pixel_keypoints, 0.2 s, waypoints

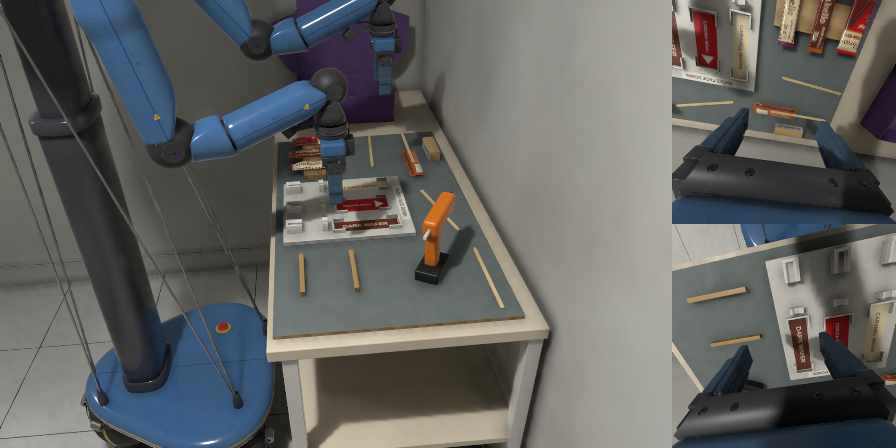R -4 -82 1247, 4 83 55, -8 -55 83, 94. L 119 -366 1486, 4 83 55, -8 -55 83, 94. Base. Camera 772, -4 -83 -55

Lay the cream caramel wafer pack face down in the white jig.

R494367500 L542223501540284492544300511 B500500500
